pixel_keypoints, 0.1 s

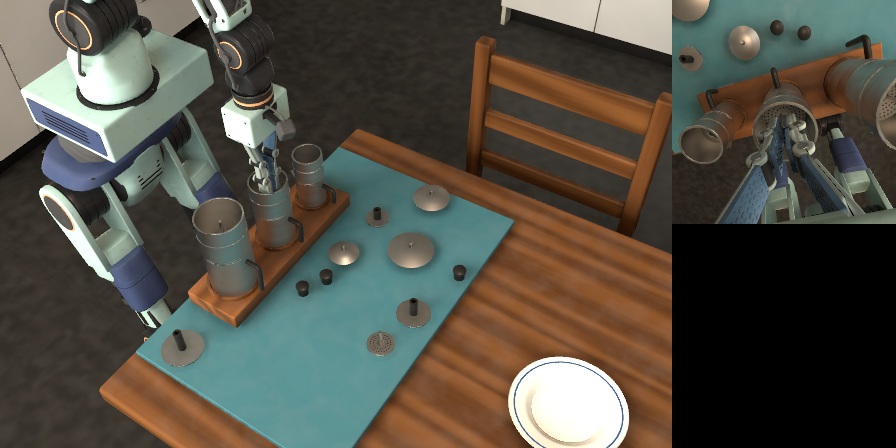R -117 -73 1314, 6 68 73, -57 62 -53, 4. Base. Camera 1090, -7 -67 -74

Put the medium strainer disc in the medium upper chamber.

R423358502435432501429443503
